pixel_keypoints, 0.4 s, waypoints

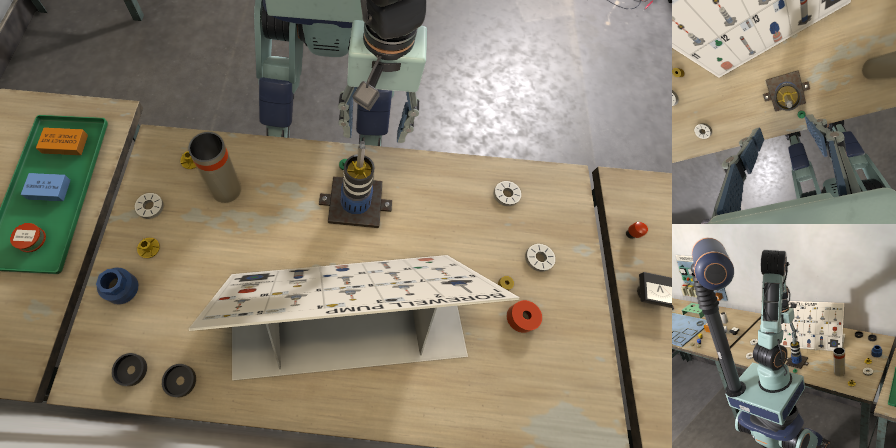R 64 -156 709, -1 40 92, -99 -10 3, 75. Base. Camera 784, 1 -40 -92

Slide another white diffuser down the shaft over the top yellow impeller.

R639327585646397573589389572 B500500500
